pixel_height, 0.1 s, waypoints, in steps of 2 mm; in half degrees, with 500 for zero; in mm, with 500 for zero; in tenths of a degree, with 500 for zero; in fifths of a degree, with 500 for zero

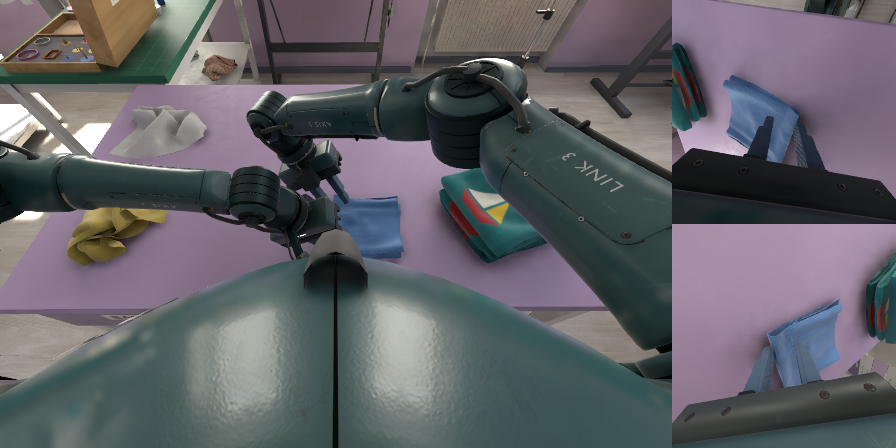R 0 460 356, 50 85 -15, 86 -51 0, 30. L -3 461 260, 49 86 16, -87 50 0, 30. Base. Head 0 57. Camera 1310, 0 84 54, 100 0 0

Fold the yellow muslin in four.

R320197428500500507500 L318238427500500507500 B500501500 E500497
